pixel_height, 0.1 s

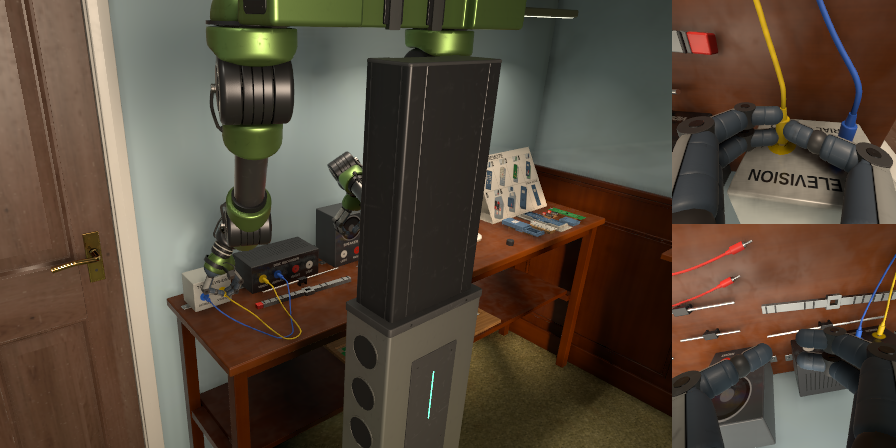R 57 628 1515, -14 99 4, -81 -9 -57, 20, tips 0 -19 130, 12 19 131, -12 18 131. L -316 781 1373, 6 99 13, -84 12 -53, 1, tips 0 8 126, 12 -10 130, -12 -11 131. Base. Camera 820, 1 37 93, 100 -2 0

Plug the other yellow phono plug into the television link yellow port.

R348233190500500500501t500499500i500500500m500500501 L224295038501500500499t500479482i500521487m500522485 B501500500
